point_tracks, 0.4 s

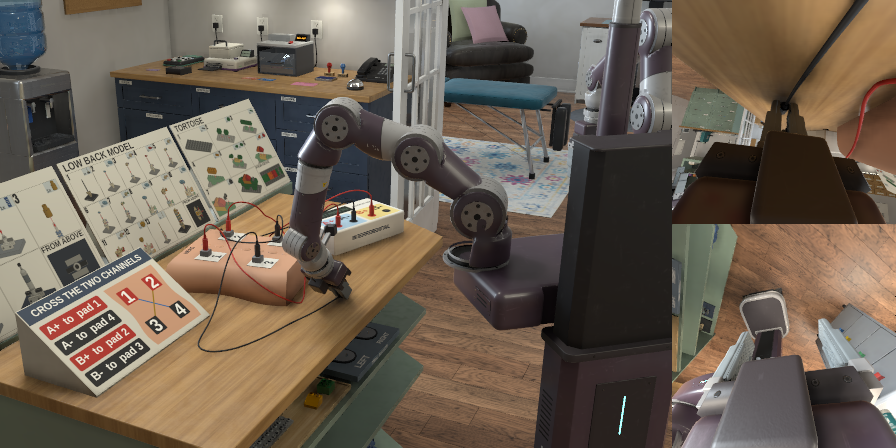R 613 -125 1900, 0 94 35, 97 -8 23, 94. L 14 153 1824, 38 50 77, -81 -21 54, 12. Base. Camera 1600, 0 -94 -35
0: (597.0, 121.6, 1.858)
1: (569.6, 172.4, 1.887)
2: (612.3, 169.2, 1.913)
10: (320.4, 265.6, 1.731)
11: (335.4, 288.0, 1.833)
12: (346.9, 291.6, 1.815)
base: (0.000, 0.000, 0.000)

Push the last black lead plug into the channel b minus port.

0: (596.5, 121.5, 1.859)
1: (569.2, 172.3, 1.888)
2: (611.9, 169.1, 1.914)
10: (321.2, 261.5, 1.737)
11: (337.9, 285.0, 1.835)
12: (345.1, 287.3, 1.824)
